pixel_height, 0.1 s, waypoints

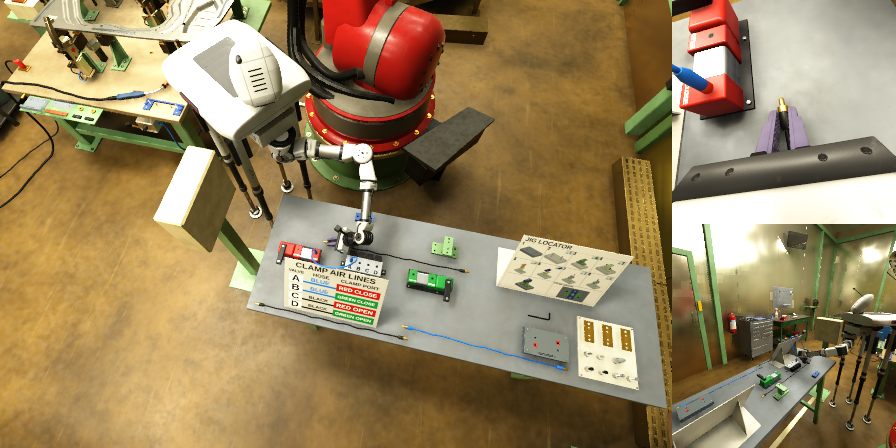R -57 1599 594, -69 70 17, 23 -1 97, 13. Base. Camera 1615, -2 92 40, 100 2 0

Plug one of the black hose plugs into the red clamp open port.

R326239052483511495487
